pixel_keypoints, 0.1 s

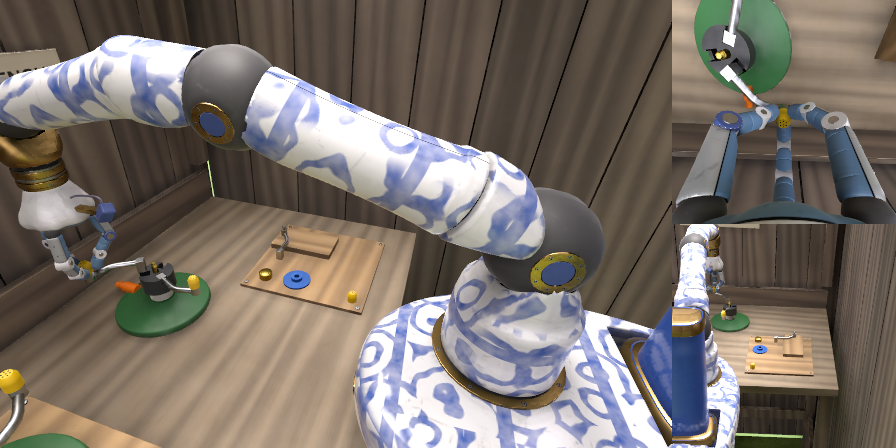R -408 69 579, -1 85 53, -71 37 -60, 13, tips 0 -15 146, 12 6 146, -13 7 146. Base. Camera 506, 3 -85 -52

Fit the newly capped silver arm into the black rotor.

R223465506259560495244567508t500507497i491496496m508495497 B500500500
